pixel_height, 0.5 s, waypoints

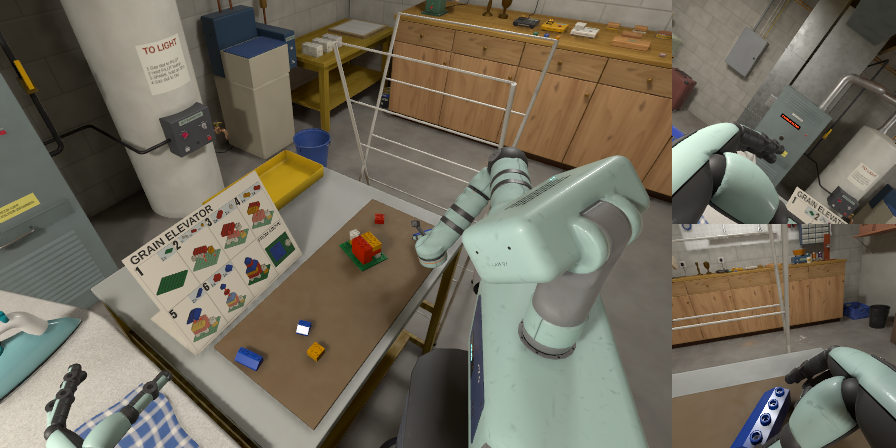R 280 860 886, -30 63 71, 92 0 39, 55, tips 13 -6 104, 13 85 105, 5 37 62. L -240 398 194, 7 13 99, 100 -3 -7, 81, tips 13 10 103, 18 -89 104, 3 -89 105. Base. Camera 893, -1 68 74, 100 1 0

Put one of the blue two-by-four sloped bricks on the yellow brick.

R424233024501500501488t500508500i500490500m500500500 L117377495500500500500 B500500500
